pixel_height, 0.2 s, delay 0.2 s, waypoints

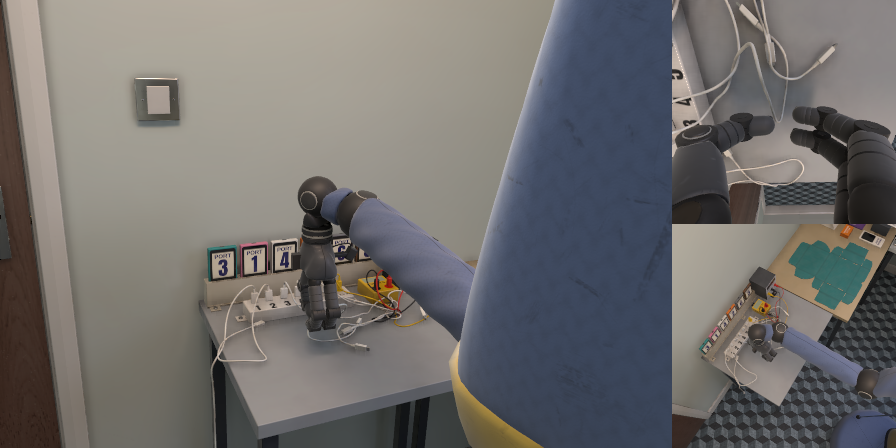R -22 553 1037, 0 100 -1, 34 -1 -94, 19, tips 0 -23 157, 15 19 160, -15 19 160. Base. Camera 602, 1 31 95, 100 -4 0

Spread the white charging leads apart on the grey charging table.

R314321049500492500499t500501501i500500500m500500500 B500500500
